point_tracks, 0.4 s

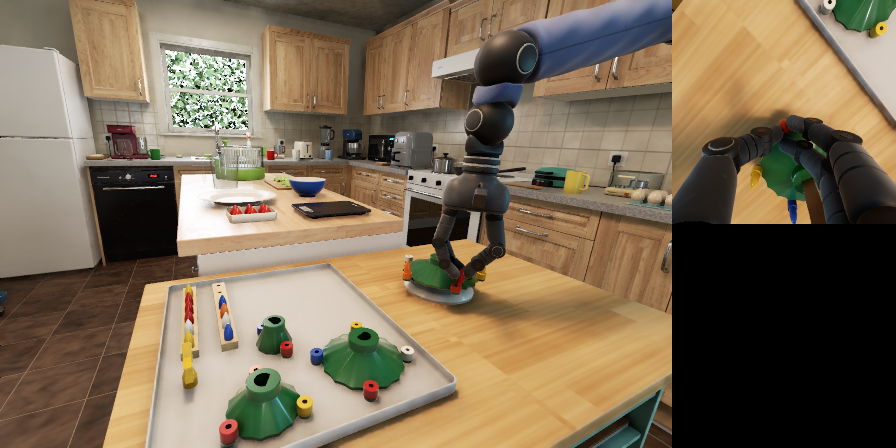R 240 82 593, -8 97 22, -92 -16 36, 0, tips 0 -12 176, 15 12 179, -15 3 175. Base. Camera 318, 3 -96 -26
0: (472.5, 204.0, 0.566)
1: (466.7, 267.4, 0.589)
2: (455.5, 265.2, 0.596)
3: (0.000, -0.012, 0.176)
4: (0.015, 0.012, 0.179)
5: (-0.015, 0.003, 0.175)
base: (0.000, 0.000, 0.000)

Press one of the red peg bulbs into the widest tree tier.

0: (472.3, 206.6, 0.569)
1: (466.5, 269.6, 0.592)
2: (455.4, 267.4, 0.599)
3: (0.000, -0.006, 0.173)
4: (0.015, 0.000, 0.174)
